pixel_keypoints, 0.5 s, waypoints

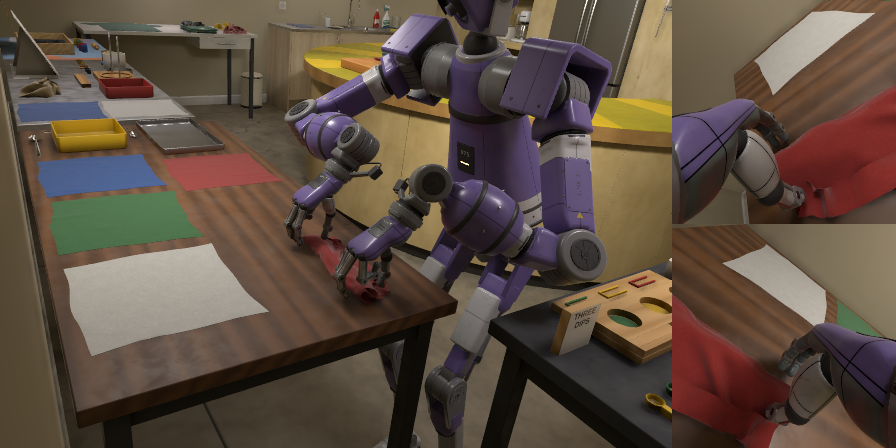R -53 25 1163, -8 90 42, -88 13 -46, 46, tips 15 16 125, 24 78 126, 6 77 125, -10 40 66. L 51 112 987, -8 91 41, 88 -13 45, 62, tips 15 -8 124, 24 -85 125, 6 -85 125, -10 -40 66. Base. Camera 1409, 8 -91 -41

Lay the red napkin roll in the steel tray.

R479446504486519502462525505t500500500i500500500m500500500r500500500 L532512506543593505508604507t500499501i500500500m500500500r500500500
